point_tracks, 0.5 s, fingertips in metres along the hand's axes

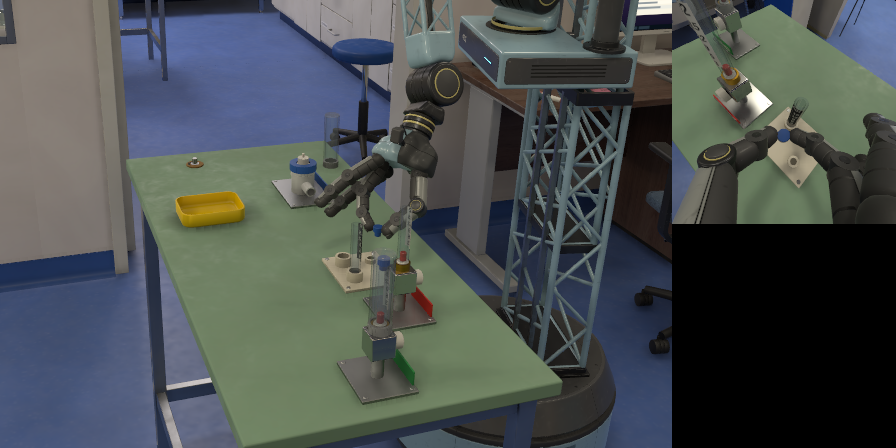R 78 -2 1618, -37 91 -19, -87 -28 40, 14, tips 0 -20 175, 30 108 169, 0 17 177, -30 111 168. Camera 791, 3 -90 -43
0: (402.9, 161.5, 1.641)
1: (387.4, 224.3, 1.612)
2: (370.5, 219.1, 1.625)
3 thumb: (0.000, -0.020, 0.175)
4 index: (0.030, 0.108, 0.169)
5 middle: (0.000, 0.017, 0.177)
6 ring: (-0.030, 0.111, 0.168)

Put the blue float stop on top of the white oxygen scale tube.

0: (421.2, 122.2, 1.544)
1: (406.9, 188.2, 1.515)
2: (395.5, 185.6, 1.521)
3 thumb: (0.000, -0.017, 0.174)
4 index: (0.030, 0.107, 0.170)
5 middle: (0.000, 0.012, 0.176)
6 ring: (-0.030, 0.108, 0.170)
